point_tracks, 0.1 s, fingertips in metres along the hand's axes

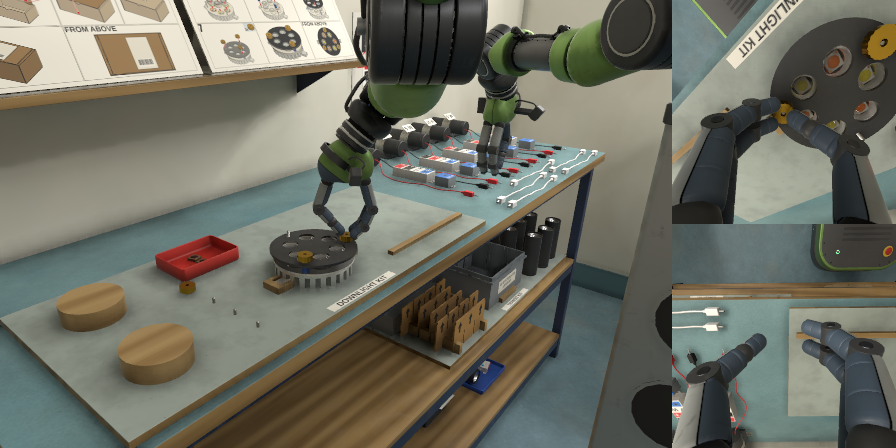R 326 -123 1080, 0 93 37, -59 30 -75, 36, tips 0 -27 146, 12 26 147, -12 26 147. L 18 8 894, 1 93 37, -100 5 -8, 7, tips 0 11 142, 12 -12 146, -12 -13 145. Base. Camera 425, 0 -93 -38
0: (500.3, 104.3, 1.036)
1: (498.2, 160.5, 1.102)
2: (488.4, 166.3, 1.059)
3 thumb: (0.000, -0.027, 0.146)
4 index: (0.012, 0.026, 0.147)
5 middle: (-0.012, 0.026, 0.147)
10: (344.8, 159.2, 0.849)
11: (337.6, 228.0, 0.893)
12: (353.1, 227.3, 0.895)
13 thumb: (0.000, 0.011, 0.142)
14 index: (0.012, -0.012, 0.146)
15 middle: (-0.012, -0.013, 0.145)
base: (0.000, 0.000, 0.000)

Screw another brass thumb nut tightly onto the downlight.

0: (500.1, 104.4, 1.036)
1: (498.1, 160.5, 1.102)
2: (488.2, 166.4, 1.059)
3 thumb: (0.000, -0.028, 0.146)
5 middle: (-0.012, 0.027, 0.147)
10: (344.6, 159.2, 0.849)
11: (339.2, 228.0, 0.893)
12: (350.8, 227.4, 0.895)
13 thumb: (0.000, 0.007, 0.139)
14 index: (0.012, -0.008, 0.142)
15 middle: (-0.012, -0.009, 0.142)
